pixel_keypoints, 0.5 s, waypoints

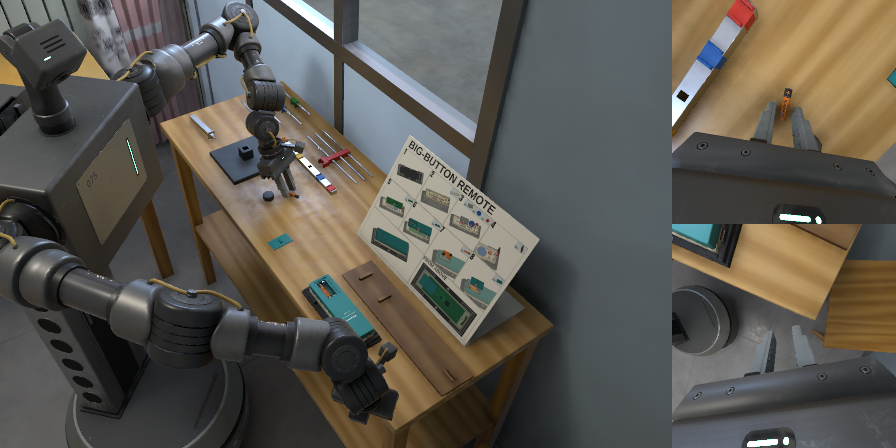R 64 349 1136, 12 44 89, 93 25 -25, 24. L -135 -97 1667, 29 78 56, -49 62 -61, 23. Base. Camera 1133, 0 -70 -71

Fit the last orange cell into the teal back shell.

R527751500 L437394499449452503454443497 B500500499
